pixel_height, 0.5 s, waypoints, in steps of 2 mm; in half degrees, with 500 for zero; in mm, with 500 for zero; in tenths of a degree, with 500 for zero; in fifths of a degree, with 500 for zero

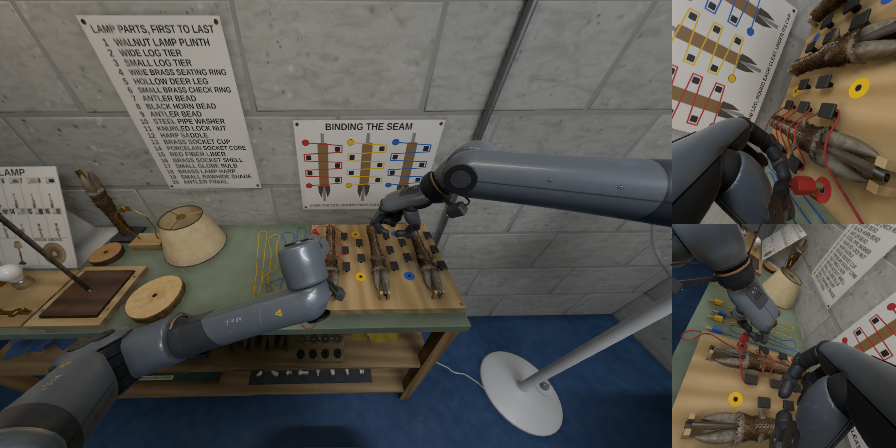R 133 362 394, 0 100 0, -89 0 45, 4, tips 17 32 108, 25 60 109, 6 44 75, -13 40 67. L -69 465 387, -34 91 24, -38 10 -92, 0, tips 17 -39 107, 24 -50 108, 6 -45 64, -14 -43 56. Base. Head 0 40. Camera 1286, 0 64 77, 100 0 0

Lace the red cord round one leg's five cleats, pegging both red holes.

R391233462500500500499t500500501i500500500m500500500r500500500 L307264407500500500501t502495498i499505497m500500500r500500500 B500500500
